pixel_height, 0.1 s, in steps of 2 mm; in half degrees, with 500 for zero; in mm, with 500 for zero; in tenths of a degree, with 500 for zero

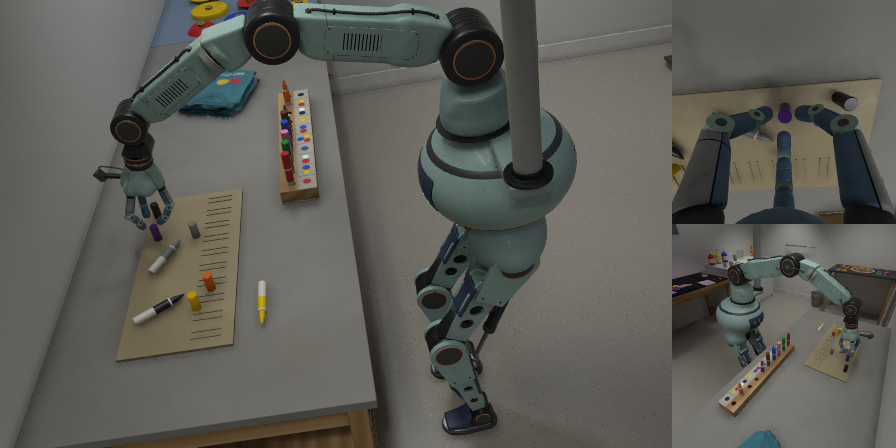R -543 869 1121, -17 98 -1, 50 10 86, 30, tips 0 -23 147, 20 11 147, -20 11 147. Base. Camera 1720, -9 64 76, 99 13 0

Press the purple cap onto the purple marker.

R149217426500500500499t500500500i500500500m500500499 B500500500
